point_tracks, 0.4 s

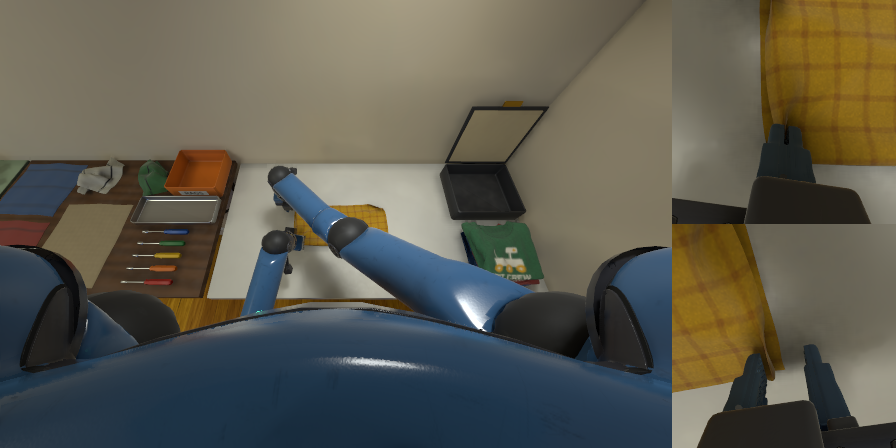R -171 -64 898, 0 34 94, -100 0 0, 34. L -147 60 837, 7 3 100, 99 13 -7, 2. Base. Head 0 63. Camera 796, 0 -45 -89
0: (286.2, 193.0, 0.785)
1: (299.0, 207.0, 0.898)
2: (285.5, 207.0, 0.898)
10: (286.5, 240.7, 0.717)
11: (298.5, 239.4, 0.836)
12: (292.8, 238.7, 0.838)
base: (0.000, 0.000, 0.000)
head: (0.003, 1.098)

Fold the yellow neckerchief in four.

0: (287.4, 190.8, 0.773)
1: (300.2, 205.2, 0.886)
2: (286.5, 205.3, 0.885)
10: (286.5, 240.7, 0.717)
11: (298.3, 239.4, 0.836)
12: (293.1, 238.7, 0.838)
